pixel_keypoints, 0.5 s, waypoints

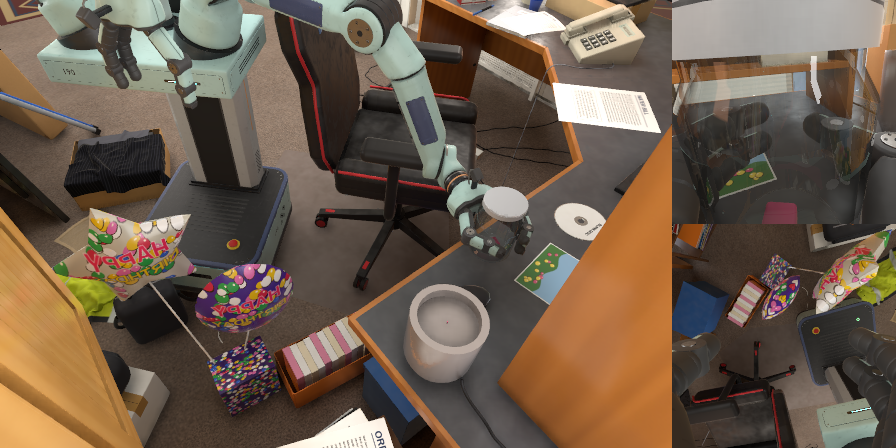R -309 -240 758, 0 66 75, -87 -37 33, 120, tips 0 -72 177, 15 70 178, -15 70 178. L 350 42 885, 37 69 -62, -93 28 -24, 29, tips 0 29 174, 15 -23 175, -15 -23 176. Camera 780, -1 -66 -75

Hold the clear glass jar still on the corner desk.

R296185500352307499291274501t500500500i500500500m500500500 L638482514664544518679537515t500471489i500513497m500514497
